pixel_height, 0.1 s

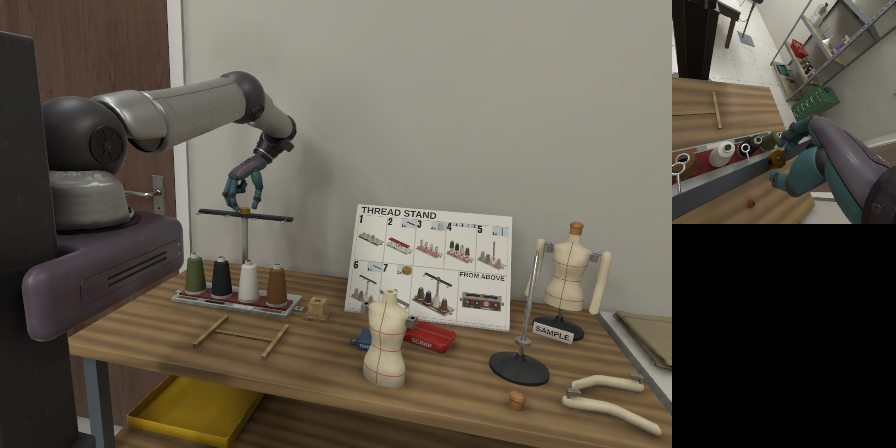R -237 247 1155, 0 100 1, -87 1 -50, 36, tips 15 21 124, 24 72 125, 6 72 125, -10 40 66, -21 39 59. Base. Camera 507, 1 24 97, 100 -5 0

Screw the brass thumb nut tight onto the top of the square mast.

R244205258498483500500t500500500i500501500m500500500r500500500l500500500 B500500500
